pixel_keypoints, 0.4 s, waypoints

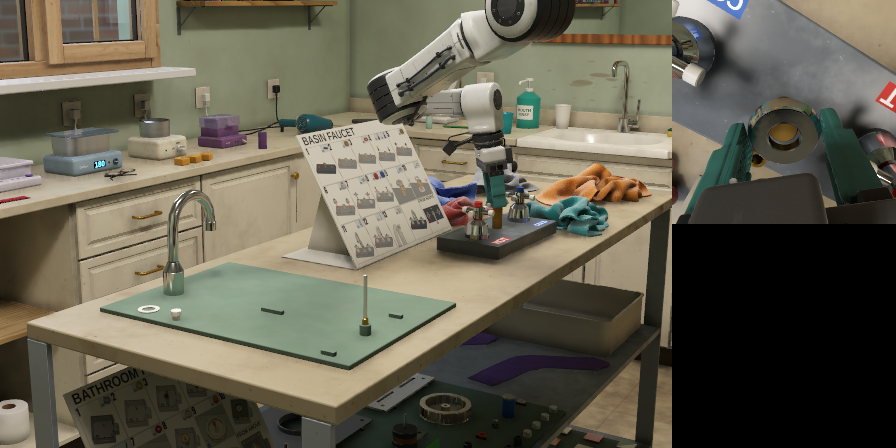R 359 -55 2136, 17 96 23, 7 22 -97, 53. Base. Camera 529, 0 -97 -23

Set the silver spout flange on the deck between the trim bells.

R652387500655460499663469502
